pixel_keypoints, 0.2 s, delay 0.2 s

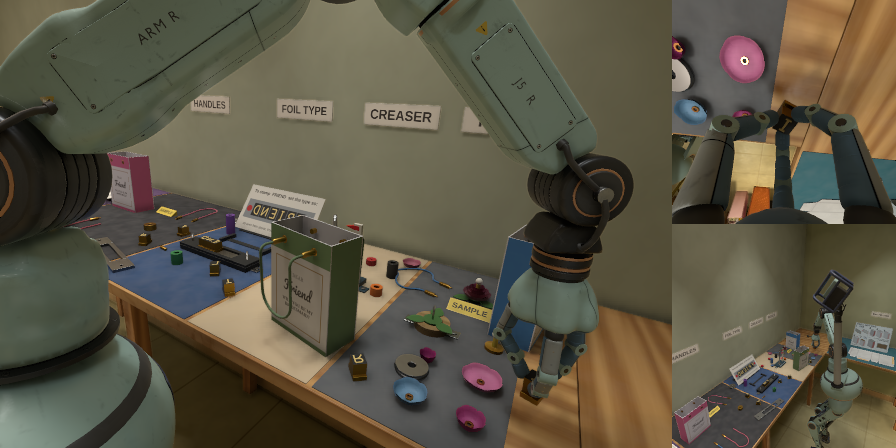R 259 198 461, 0 95 30, 63 24 -74, 20, tips 0 -15 144, 18 8 146, -17 7 146. Base. Camera 396, 5 -95 -31

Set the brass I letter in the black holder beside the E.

R679493466680618462702622488t500507497i485494492m516493492 B500500500
